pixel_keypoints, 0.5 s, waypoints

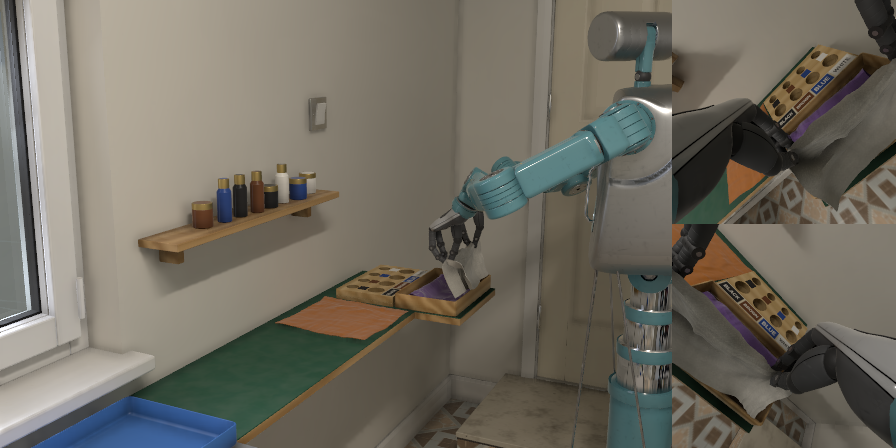R 378 53 2283, 7 98 18, -90 -1 43, 0, tips 15 39 125, 22 52 126, 4 50 126. L 287 87 2124, 7 98 18, 86 4 -52, 0, tips 15 -36 124, 21 -50 125, 4 -50 125. Base. Camera 678, -1 -98 -21

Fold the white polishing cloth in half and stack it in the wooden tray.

R618479511626541509619542509t501513496i499490496m501497498 L593498512601564510594564510t501490497i499507497m500502499 B500500500
